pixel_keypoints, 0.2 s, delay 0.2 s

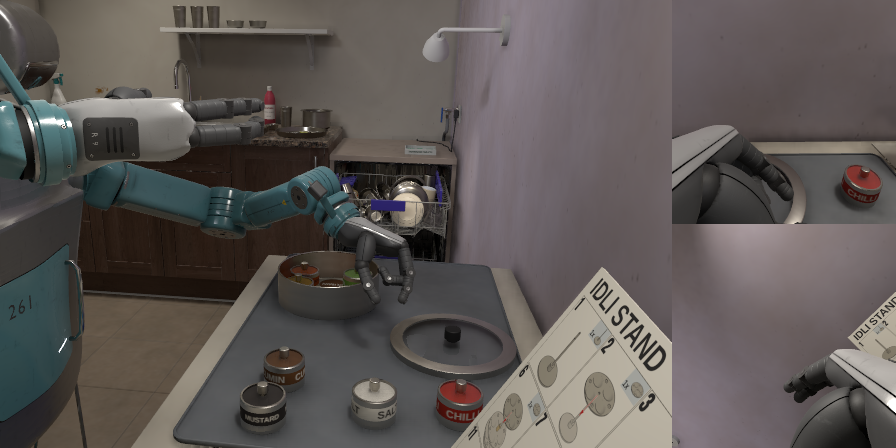R -135 -116 549, 24 -36 90, 97 17 -18, 96, tips 15 -12 123, 21 106 124, 4 106 125. L 80 107 853, 6 88 -47, -100 1 -10, 14, tips 15 -27 124, 15 -67 125, 7 -44 74. Camera 456, 2 -96 -29

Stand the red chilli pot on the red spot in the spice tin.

R291360500307309500417333500 L575528421580644410606640416t500501500i500500500m500500500
